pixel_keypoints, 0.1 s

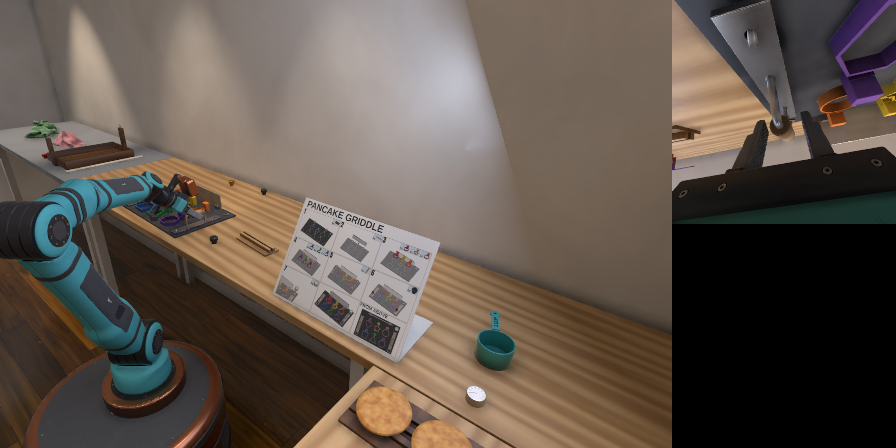R -544 -37 1523, 45 40 80, -76 -30 58, 43. Base. Camera 695, 3 -90 -43

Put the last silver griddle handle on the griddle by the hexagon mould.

R335464500365489498354480502 B500500500
